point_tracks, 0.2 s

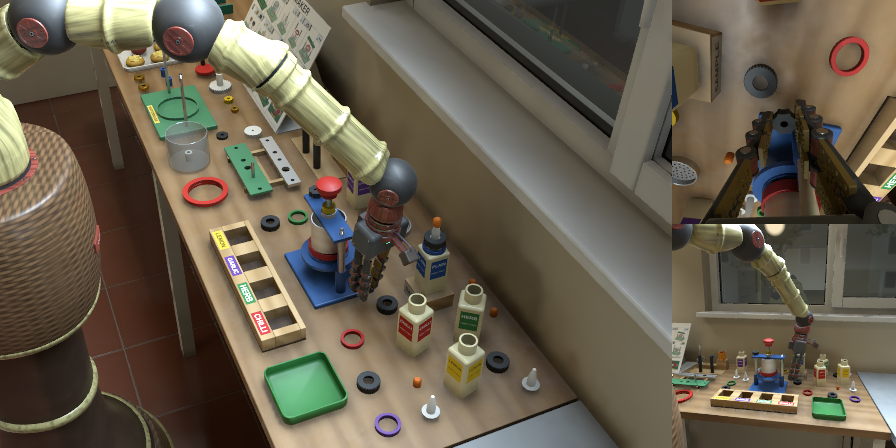R 59 114 1569, -13 66 74, -78 39 -49, 25. Base. Camera 2001, 1 -77 -64
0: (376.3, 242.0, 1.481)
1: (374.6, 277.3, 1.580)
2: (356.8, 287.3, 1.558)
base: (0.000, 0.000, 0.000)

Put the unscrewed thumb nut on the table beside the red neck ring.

0: (377.2, 232.1, 1.451)
1: (375.0, 269.1, 1.549)
2: (358.1, 278.2, 1.530)
